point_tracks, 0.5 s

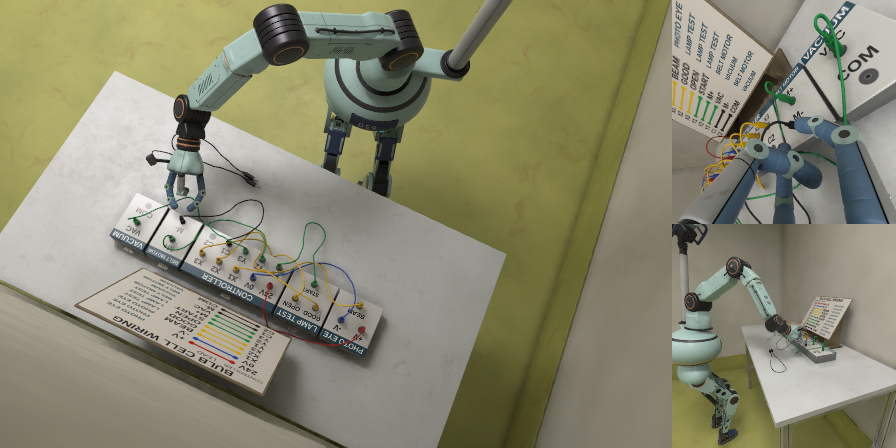R -408 -48 1469, -17 97 20, -1 -20 98, 33, tips 0 28 102, 20 11 147, -19 12 147. Base. Camera 1531, 11 -30 -95
0: (185.6, 160.0, 1.445)
1: (177.8, 206.7, 1.443)
2: (183.1, 203.3, 1.495)
3: (0.000, 0.028, 0.102)
4: (0.020, 0.011, 0.147)
5: (-0.019, 0.012, 0.147)
base: (0.000, 0.000, 0.000)

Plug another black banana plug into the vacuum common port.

0: (186.6, 144.2, 1.435)
1: (182.8, 191.7, 1.438)
2: (182.1, 187.5, 1.487)
3: (0.000, 0.028, 0.103)
5: (-0.020, 0.012, 0.146)
